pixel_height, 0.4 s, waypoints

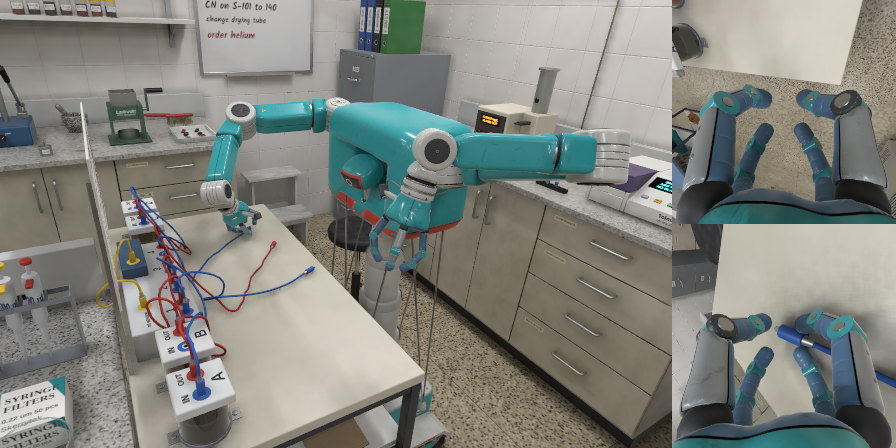R -262 628 1245, 25 77 59, -86 45 -23, 33, tips 0 -24 123, 22 0 123, 0 22 123, -23 0 123. L 119 405 682, -26 95 -16, 25 22 94, 34, tips 0 24 123, 23 0 123, 0 -24 123, -23 0 123. Base. Camera 649, 2 44 90, 100 -4 0

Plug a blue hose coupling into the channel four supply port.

R246227014499500500491t500505500i496500500m500496500r505500500 L391260244500500500501t500500500i500500500m500500500r500500500 B500500500
